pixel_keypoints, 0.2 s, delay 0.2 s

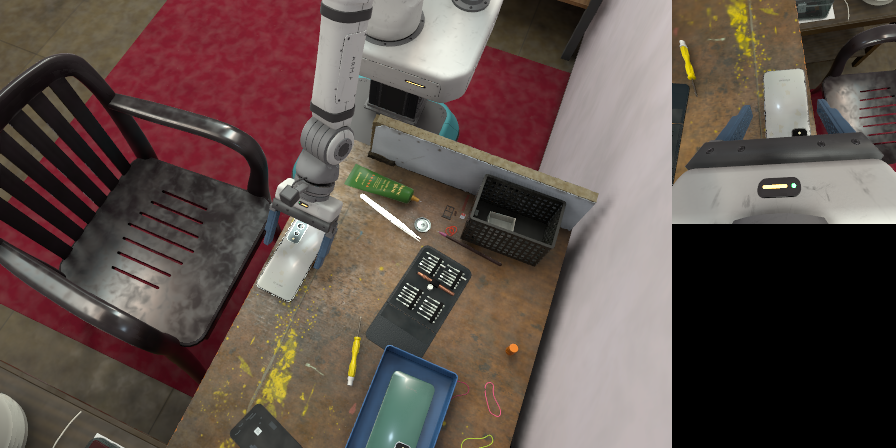R -77 46 1013, -28 83 48, -89 -41 19, 94. Camera 984, 1 -43 -90

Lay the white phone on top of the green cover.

R473460511
